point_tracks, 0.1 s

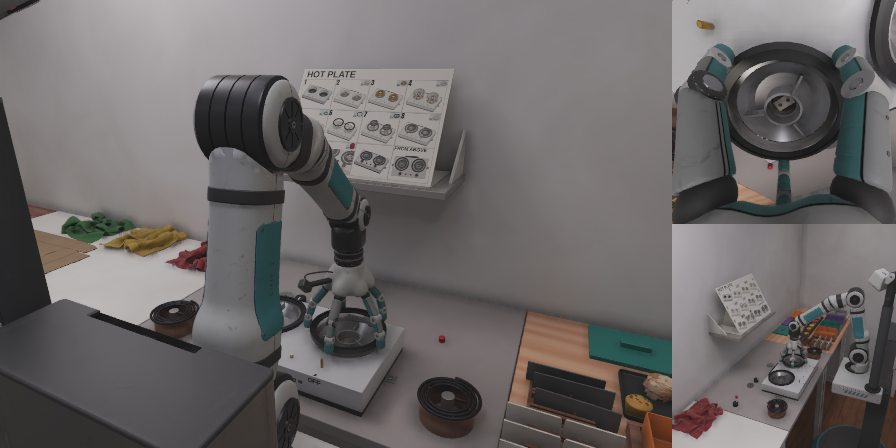R 27 216 960, 1 94 34, 45 -30 84, 157, tips 0 -90 146, 84 -28 146, 50 69 147, -50 68 147, -84 -27 147. Base. Camera 609, -1 -94 -33
0: (347.7, 273.4, 0.920)
1: (328.4, 346.1, 0.886)
2: (364.3, 305.2, 1.034)
3: (0.000, -0.090, 0.146)
4: (0.084, -0.028, 0.146)
5: (0.050, 0.069, 0.147)
6: (-0.050, 0.068, 0.147)
7: (-0.084, -0.027, 0.147)
base: (0.000, 0.000, 0.000)

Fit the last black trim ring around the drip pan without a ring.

0: (347.4, 276.2, 0.921)
1: (329.7, 346.9, 0.893)
2: (362.5, 309.2, 1.029)
3: (0.000, -0.074, 0.151)
4: (0.065, -0.022, 0.151)
5: (0.042, 0.053, 0.151)
6: (-0.038, 0.050, 0.151)
7: (-0.070, -0.023, 0.151)
